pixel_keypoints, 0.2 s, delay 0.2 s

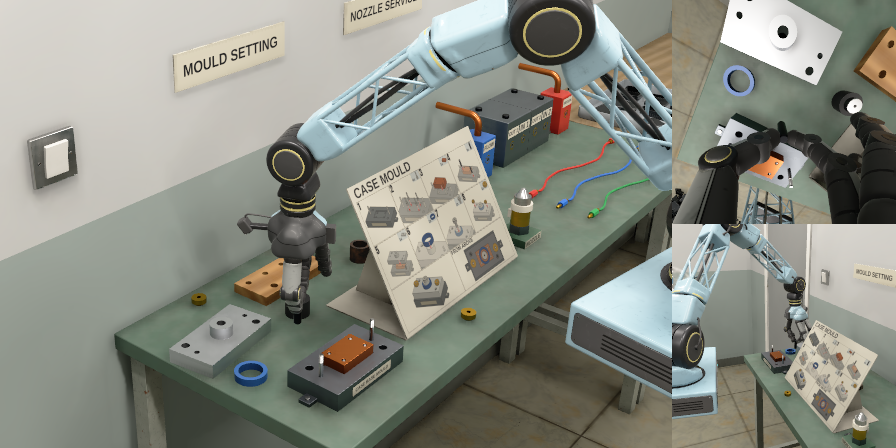R -67 128 1745, -2 87 50, 19 -49 85, 6, tips 0 -16 174, 30 95 176, 0 13 177, -30 103 173. Base. Camera 1023, 2 -89 -45

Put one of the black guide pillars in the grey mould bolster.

R472568458471662461474652458t500535479i500501499m500448460r500504497 B500500500
